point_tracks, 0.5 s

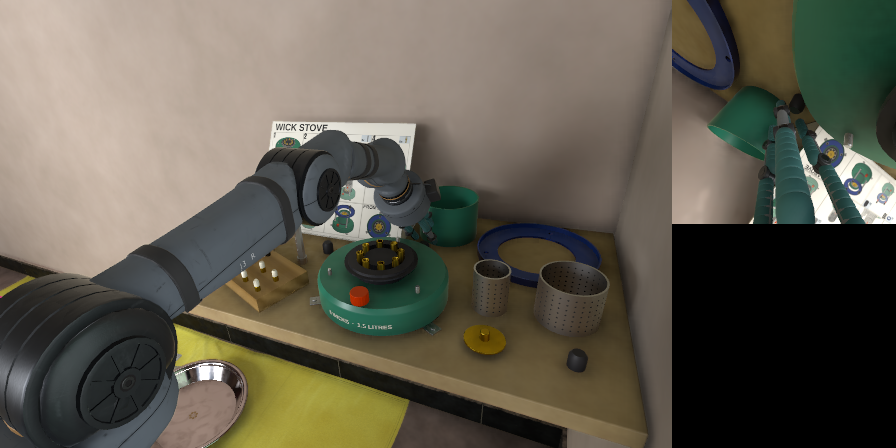R 207 19 932, 45 42 79, -39 89 -24, 37. Base. Camera 523, -11 -88 -46
0: (408.6, 208.0, 0.837)
1: (428.7, 220.1, 0.939)
2: (420.3, 242.3, 0.925)
base: (0.000, 0.000, 0.000)

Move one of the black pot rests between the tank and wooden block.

0: (408.2, 210.2, 0.838)
1: (428.3, 222.0, 0.940)
2: (419.9, 244.3, 0.926)
